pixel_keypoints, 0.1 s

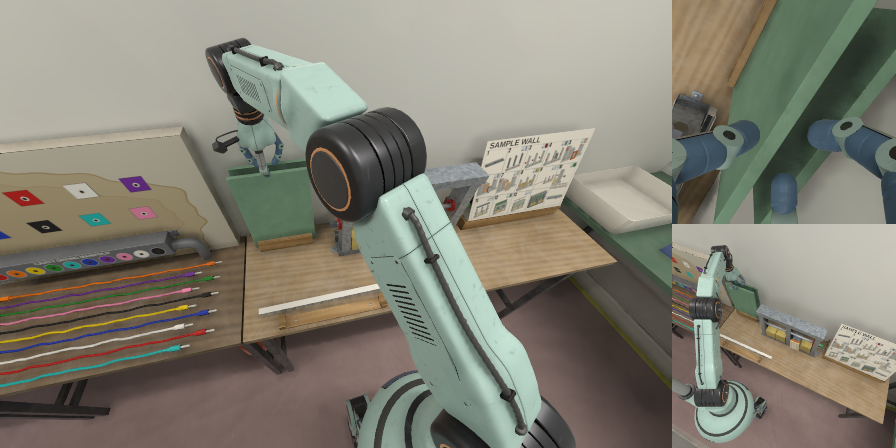R -191 -160 648, -4 49 87, -20 -85 48, 36, tips 0 -26 146, 22 13 147, -23 13 147. Base. Head -12 50. Camera 759, 0 -64 -77

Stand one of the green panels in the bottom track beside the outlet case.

R420364527431427525430408519t500500501i500500500m500500500 B500500500
